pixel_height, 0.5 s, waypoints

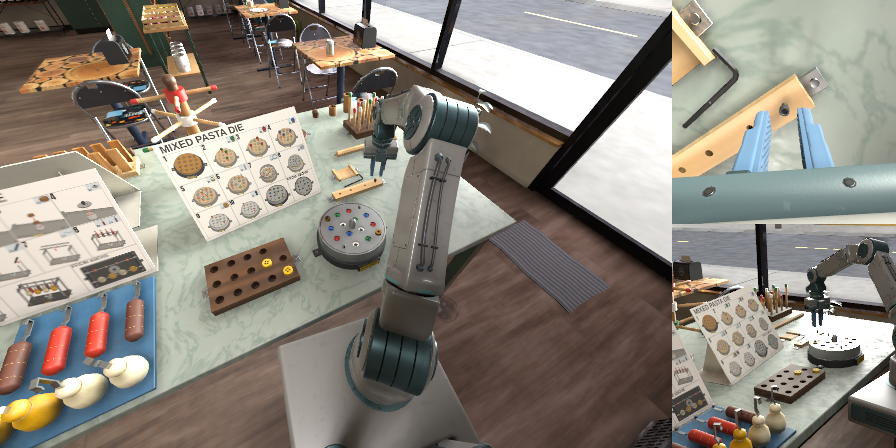R 150 567 713, -1 100 -1, 100 1 -7, 22. Camera 627, 0 77 64, 100 0 0

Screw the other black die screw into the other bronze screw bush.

R375176038500500500500
